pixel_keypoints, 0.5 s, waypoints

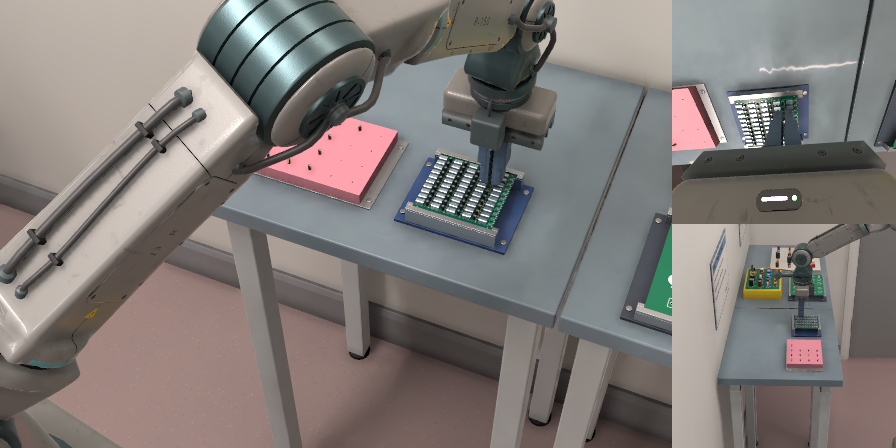R 178 -60 1099, 6 65 76, 90 29 -32, 3. Camera 1651, -5 -65 -76

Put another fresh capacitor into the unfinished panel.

R662307505639418507670432503
